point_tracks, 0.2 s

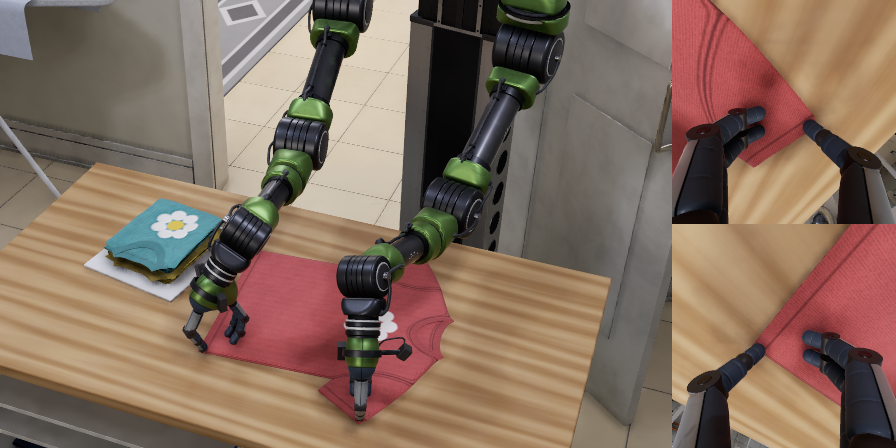R -225 218 1883, -1 81 58, 87 -28 41, 40, tips 0 -29 146, 12 28 146, -12 28 146. L 43 312 1756, -1 82 58, -3 58 -82, 41, tips 0 30 146, 12 -28 147, -12 -28 147. Base. Camera 1293, 1 -81 -58
0: (212.3, 289.1, 1.814)
1: (201.4, 343.5, 1.871)
2: (230.6, 333.0, 1.896)
3: (0.000, -0.029, 0.146)
4: (0.012, 0.028, 0.146)
5: (-0.012, 0.028, 0.146)
10: (361.2, 349.3, 1.687)
11: (359.0, 412.4, 1.731)
12: (359.5, 387.5, 1.781)
13: (0.000, 0.030, 0.146)
14: (0.012, -0.028, 0.147)
15: (-0.012, -0.028, 0.147)
base: (0.000, 0.000, 0.000)

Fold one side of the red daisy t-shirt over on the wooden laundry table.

0: (212.3, 290.2, 1.815)
1: (201.4, 344.6, 1.872)
2: (230.9, 334.0, 1.897)
4: (0.012, 0.029, 0.147)
5: (-0.012, 0.029, 0.147)
10: (360.9, 351.1, 1.689)
11: (358.8, 414.3, 1.733)
12: (359.3, 389.1, 1.783)
14: (0.012, -0.029, 0.147)
15: (-0.012, -0.029, 0.147)
